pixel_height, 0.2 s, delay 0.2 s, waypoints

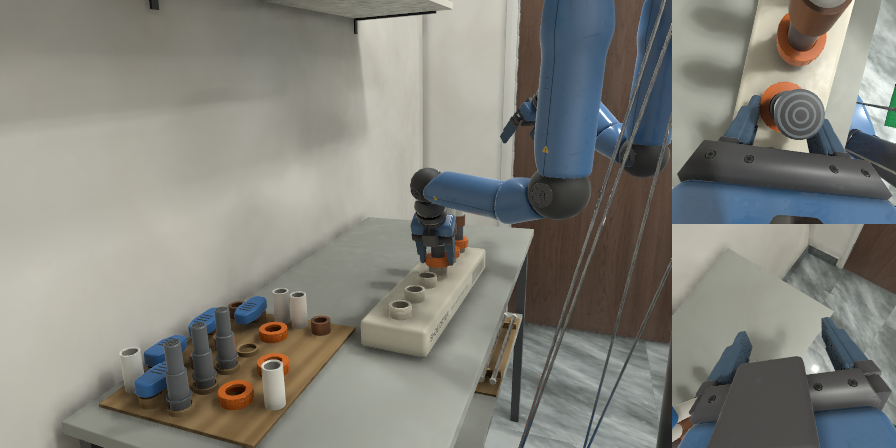R 535 194 1594, -23 71 67, 94 0 33, 94. L 227 435 1236, 17 89 42, 92 0 -38, 58. Base. Camera 542, -1 27 96, 100 5 0

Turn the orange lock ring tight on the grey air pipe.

R519135348499500500500 L434256106500604500497 B500500500
